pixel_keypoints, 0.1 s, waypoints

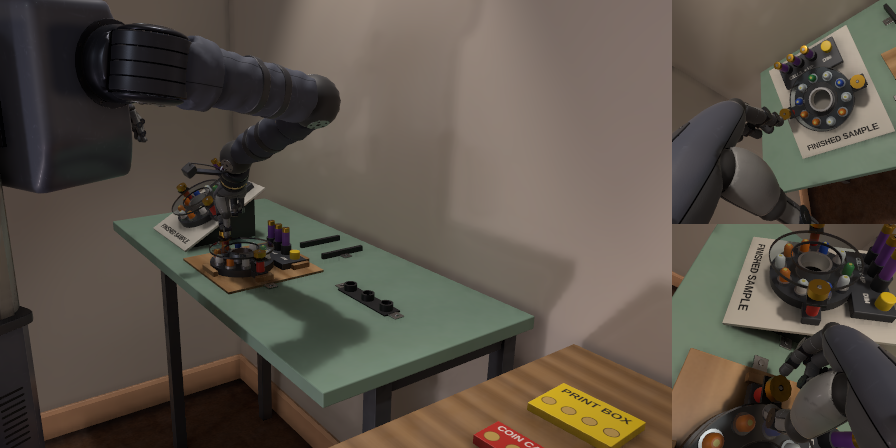R -268 15 1521, 0 96 28, -35 -27 90, 20, tips 15 22 124, 15 72 125, 7 44 73, -10 40 63, -21 39 58. L -520 -203 1533, -1 96 29, -66 22 -72, 96, tips 15 12 123, 21 -106 124, 4 -106 125, -13 -107 122, -28 -104 102. Base. Camera 526, 1 -96 -29

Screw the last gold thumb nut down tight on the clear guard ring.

R386435500392511499385504501t500500500i500499500m499500501r500500501l500500502 L280299500 B500500500
